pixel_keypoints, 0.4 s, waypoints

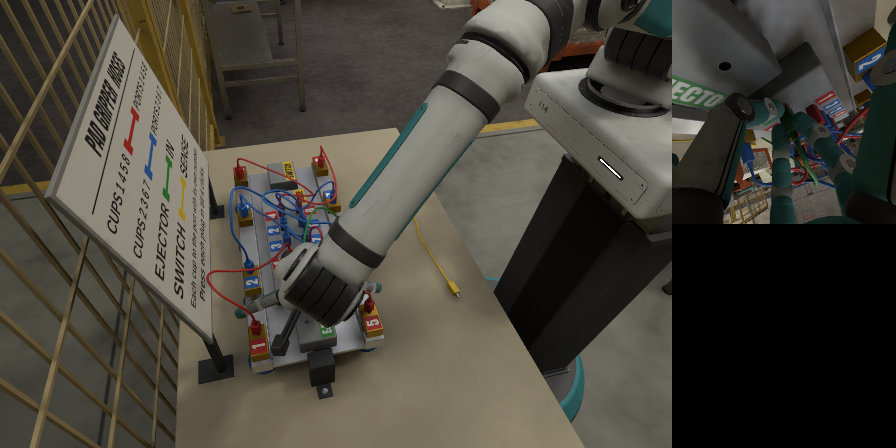R -51 90 676, -15 10 98, -17 -98 7, 12, tips 0 -14 146, 111 -36 131, 11 9 146, -11 9 146, -113 -36 129. Base. Camera 668, 1 -69 -73

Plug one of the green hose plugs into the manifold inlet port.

R476579497472602497465548499t500477507i502499498m462492475r538491473l499500500 B500500500
